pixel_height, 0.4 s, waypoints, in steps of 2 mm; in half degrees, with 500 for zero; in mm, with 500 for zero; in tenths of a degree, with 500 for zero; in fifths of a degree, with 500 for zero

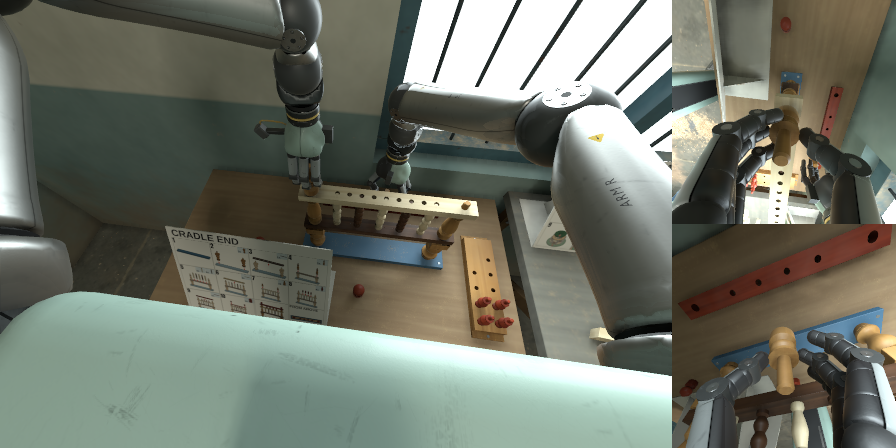R 150 645 464, -5 99 -12, 92 0 -39, 31, tips 0 -26 145, 23 35 146, 0 23 149, -23 35 146. L -60 458 388, -1 100 -7, 13 8 99, 31, tips 0 26 145, 23 -10 146, 0 -23 149, -23 -10 146. Base. Head 8 60. Camera 1542, 0 87 50, 100 0 0

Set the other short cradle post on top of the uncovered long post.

R407182489499500500485t500505499i500500500m500493498r500500500 L309176540500500500485t500501500i500506498m500506498r500507497 B500500500
